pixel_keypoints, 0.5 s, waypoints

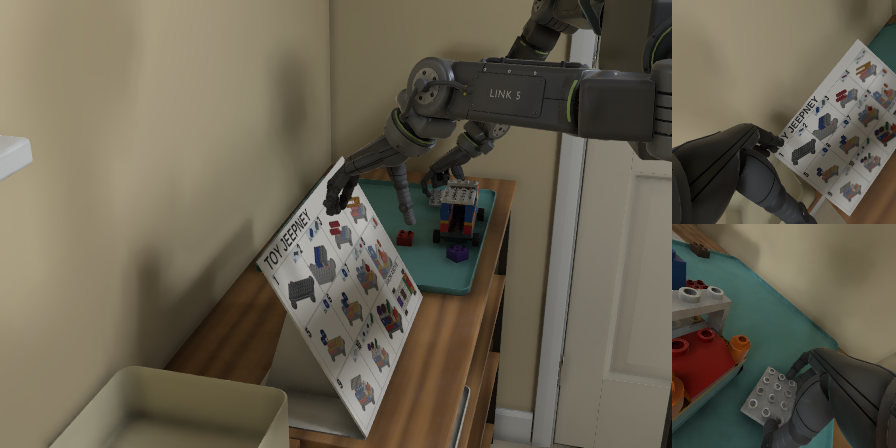R 243 -62 1988, 0 95 30, -99 -4 13, 36, tips 13 6 96, 13 72 97, 5 38 53, -9 36 47, -18 35 43. L 49 -17 1130, 1 91 41, 88 19 -44, 81, tips 13 10 103, 18 -89 104, 3 -90 105, -11 -90 102, -24 -88 86. Base. Camera 1570, -1 -91 -41

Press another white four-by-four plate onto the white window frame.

R608372497615451498596450497t500511499i501488498m500500500r500500500l500500500 L537346500 B500500500
